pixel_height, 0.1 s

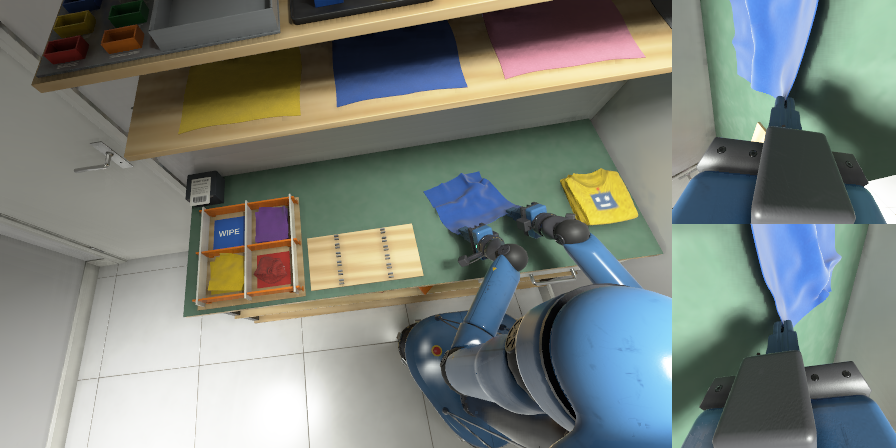R 480 990 426, -24 74 63, -26 -67 70, 2. L 317 990 364, -24 74 62, 26 67 -70, 2. Base. Camera 1044, -10 92 38, 99 11 0

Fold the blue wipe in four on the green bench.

R514219040500500500503 L466238040500500500501 B500500500
